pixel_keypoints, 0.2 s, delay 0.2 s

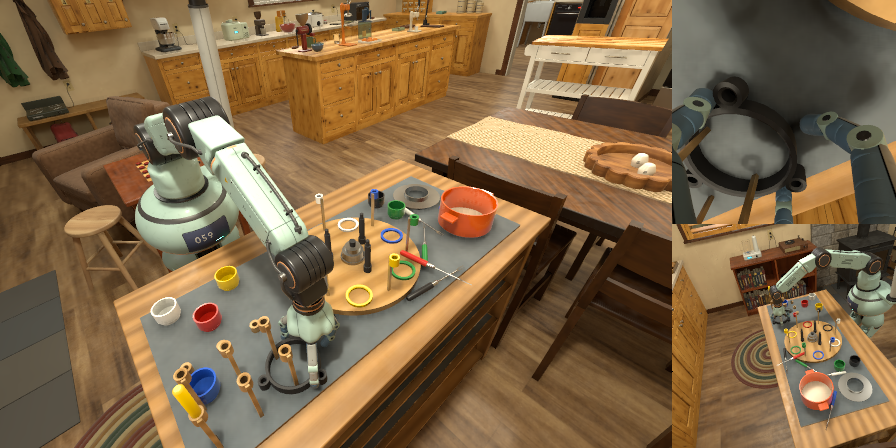R -47 265 668, 2 79 61, 90 25 -36, 97, tips 0 -73 146, 22 13 146, -62 35 146. Base. Camera 639, -6 -79 -61

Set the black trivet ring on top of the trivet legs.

R473631500460672493496696508t500529500i482489491m527484501 B500500500
